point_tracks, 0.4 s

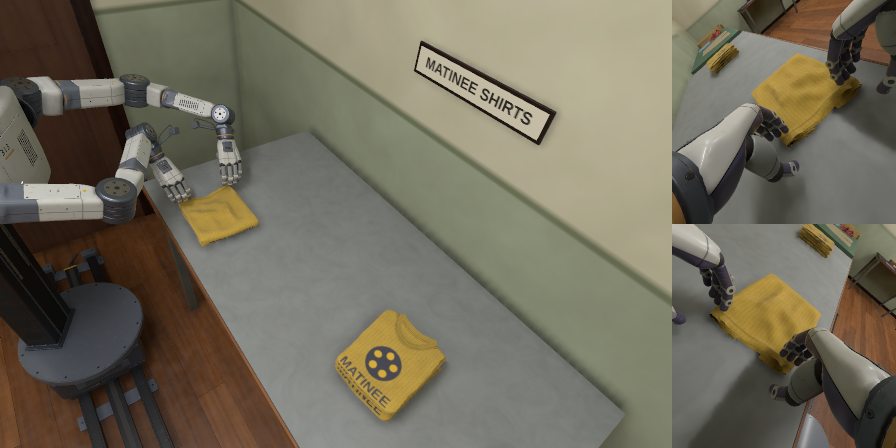R -543 -115 1428, -1 60 80, 70 57 -42, 48, tips 15 16 124, 21 78 125, 4 79 125, -13 77 122, -28 79 110. L -412 -172 1503, -19 75 64, -38 -65 66, 48, tips 15 -15 124, 21 -78 126, 4 -79 125, -12 -79 122, -27 -81 110. Base. Camera 1026, 8 -70 -71
0: (169.2, 165.8, 1.332)
1: (174.8, 185.2, 1.443)
2: (185.3, 195.5, 1.414)
3: (0.015, 0.016, 0.124)
4: (0.021, 0.078, 0.125)
5: (0.004, 0.079, 0.125)
6: (-0.013, 0.077, 0.122)
7: (-0.028, 0.079, 0.110)
10: (223.6, 148.2, 1.426)
11: (221.3, 171.1, 1.525)
12: (224.9, 181.8, 1.481)
13: (0.015, -0.015, 0.124)
14: (0.021, -0.078, 0.126)
15: (0.004, -0.079, 0.125)
16: (-0.012, -0.079, 0.122)
17: (-0.027, -0.081, 0.110)
base: (0.000, 0.000, 0.000)

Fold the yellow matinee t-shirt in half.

0: (167.6, 163.9, 1.332)
1: (175.0, 186.2, 1.437)
2: (184.1, 194.4, 1.408)
3: (0.015, 0.020, 0.124)
4: (0.021, 0.075, 0.125)
5: (0.004, 0.076, 0.125)
6: (-0.013, 0.075, 0.122)
7: (-0.028, 0.077, 0.110)
10: (222.9, 147.5, 1.418)
11: (220.9, 171.3, 1.514)
12: (224.1, 180.7, 1.474)
13: (0.015, -0.020, 0.124)
14: (0.021, -0.075, 0.126)
15: (0.004, -0.075, 0.125)
16: (-0.013, -0.075, 0.122)
17: (-0.027, -0.078, 0.110)
